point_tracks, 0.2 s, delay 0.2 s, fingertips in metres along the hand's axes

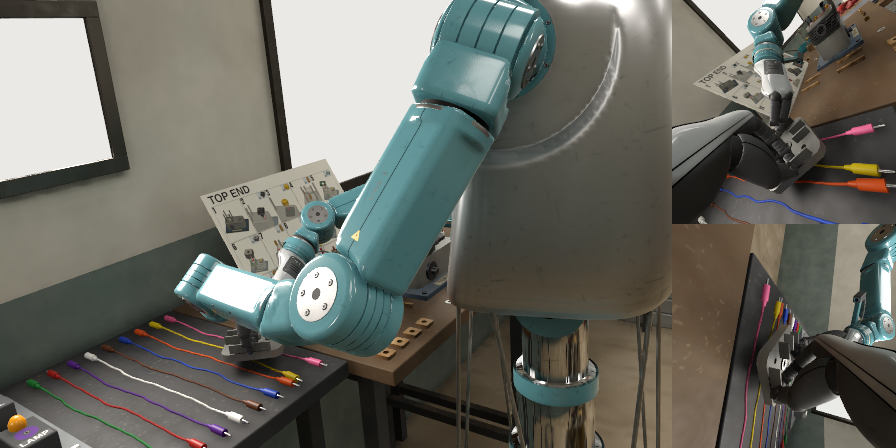R -146 180 1086, -63 75 21, 0 26 -96, 0, tips 15 41 124, 17 52 125, 6 45 63. L -147 205 992, 10 88 47, 2 47 -88, 0, tips 15 -39 124, 21 -51 124, 4 -51 126. Base. Camera 498, -10 -96 -26
0: (296.4, 272.2, 1.061)
1: (257.9, 316.9, 1.095)
2: (256.5, 321.4, 1.076)
3 thumb: (0.015, 0.041, 0.124)
4 index: (0.017, 0.052, 0.125)
5 middle: (0.006, 0.045, 0.063)
10: (236.4, 284.9, 0.935)
11: (248.4, 346.7, 0.983)
12: (249.7, 339.1, 1.001)
13 thumb: (0.015, -0.039, 0.124)
14 index: (0.021, -0.051, 0.124)
15 middle: (0.004, -0.051, 0.126)
base: (0.000, 0.000, 0.000)

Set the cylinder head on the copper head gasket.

0: (316.2, 244.7, 1.075)
1: (278.2, 288.2, 1.116)
2: (276.3, 292.1, 1.097)
3 thumb: (0.018, 0.061, 0.115)
4 index: (0.020, 0.033, 0.116)
10: (253.7, 252.2, 0.957)
11: (265.3, 314.0, 1.005)
12: (267.2, 306.9, 1.023)
13 thumb: (0.017, -0.059, 0.115)
14 index: (0.020, -0.042, 0.121)
15 middle: (0.005, -0.043, 0.121)
